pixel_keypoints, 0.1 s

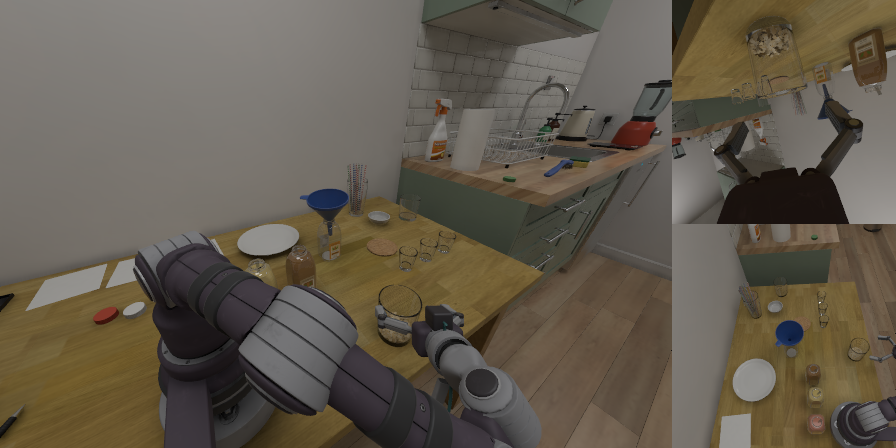R 121 138 362, -2 -2 100, -100 1 -2, 92. Camera 1155, 0 -88 -47

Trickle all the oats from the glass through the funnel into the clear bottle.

R604691575
